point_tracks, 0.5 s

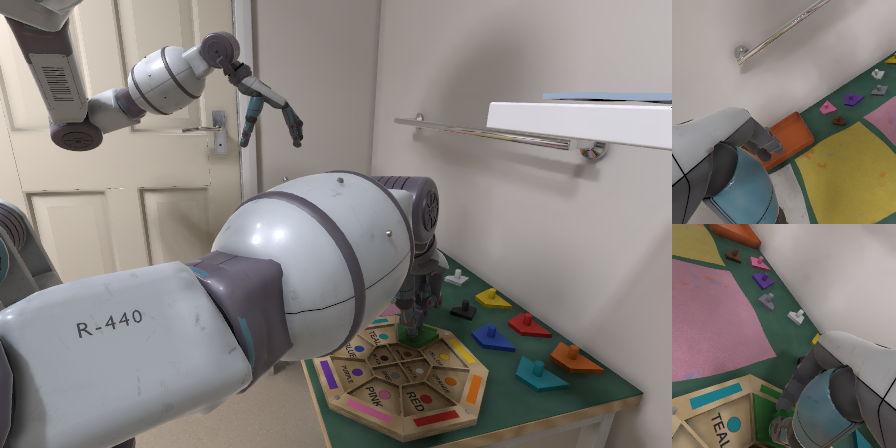R 133 164 627, 1 96 27, 61 -22 76, 0, tips 23 44 153, 25 72 155, 9 56 79. L -176 -225 1023, -3 95 31, -96 6 -28, 119, tips 21 14 152, 30 -130 154, 6 -130 154. Base. Camera 1128, 3 -95 -31
0: (418.6, 254.2, 0.594)
1: (412.4, 324.5, 0.619)
2: (417.8, 319.4, 0.635)
3: (0.023, 0.044, 0.153)
4: (0.025, 0.072, 0.155)
5: (0.009, 0.056, 0.079)
10: (269.1, 93.4, 0.986)
11: (244.0, 140.1, 1.004)
12: (295.5, 140.1, 1.043)
13: (0.021, 0.014, 0.152)
14: (0.030, -0.130, 0.154)
15: (0.006, -0.130, 0.154)
base: (0.000, 0.000, 0.000)

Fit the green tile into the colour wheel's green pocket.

0: (418.3, 255.2, 0.595)
1: (412.1, 325.4, 0.621)
2: (417.5, 320.3, 0.636)
3: (0.024, 0.054, 0.150)
4: (0.026, 0.062, 0.151)
5: (0.009, 0.056, 0.080)
10: (269.3, 93.4, 0.986)
11: (244.1, 140.2, 1.004)
12: (295.7, 140.1, 1.043)
